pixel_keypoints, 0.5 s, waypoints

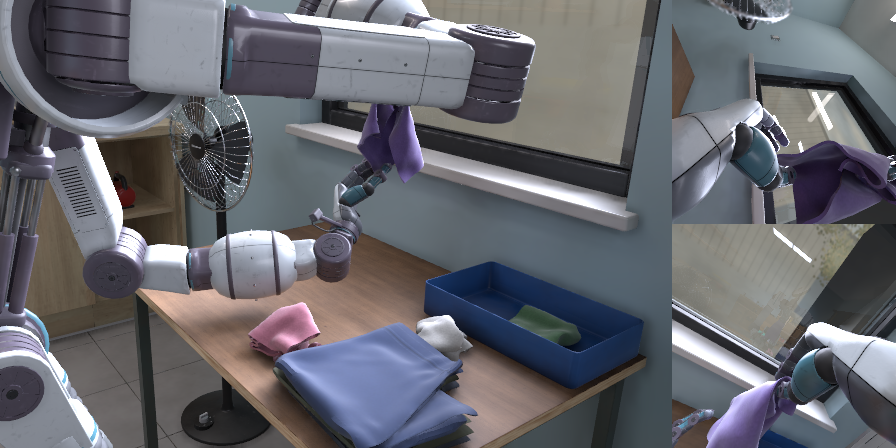R 126 -301 1360, 36 77 52, 74 -58 34, 3, tips 16 42 154, 30 63 155, 6 68 156. L 98 -130 1473, 71 -70 4, 33 30 -90, 39, tips 21 -29 153, 30 -88 154, 6 -88 154. Base. Camera 619, 2 -95 -31

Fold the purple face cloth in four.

R540208500555290501561284499t506513497i500494498m500495498 L504467500545415505537410495t500492500i500508500m500508500 B500500500
